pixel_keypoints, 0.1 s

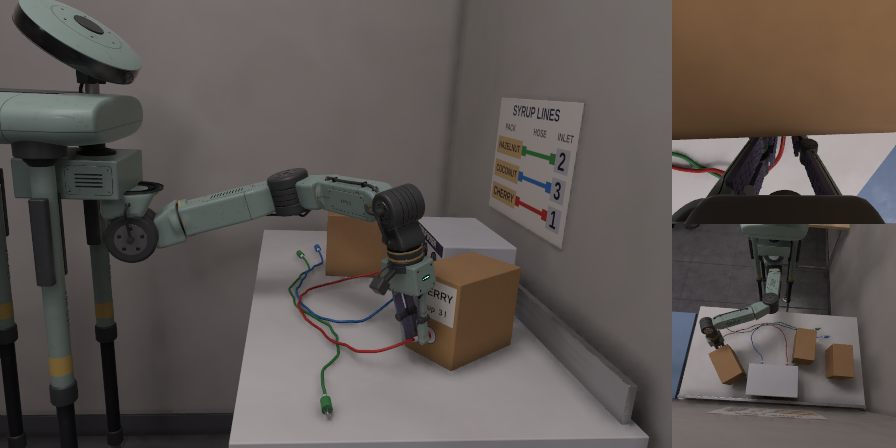R 151 200 996, 18 94 30, 62 13 -77, 17. Base. Camera 500, 5 -97 -25

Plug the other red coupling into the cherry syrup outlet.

R579574498580655500588661513 B500500500
